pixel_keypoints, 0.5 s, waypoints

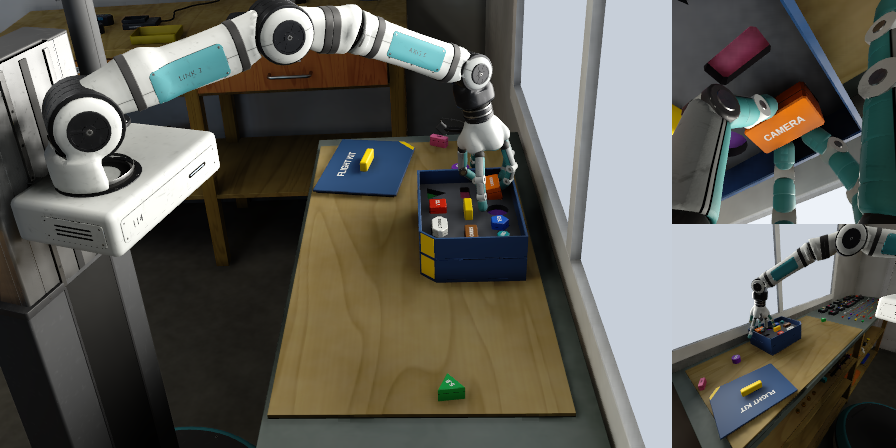R 328 -90 1659, 28 83 48, 96 -20 -20, 29, tips 0 -22 147, 95 -31 143, 13 19 146, -13 18 147, -89 -29 145. Base. Camera 1708, -8 -85 -52

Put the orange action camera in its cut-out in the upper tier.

R644363501647441501663435502t500515492i505498496m498488495r503486494l500500500 B500500500
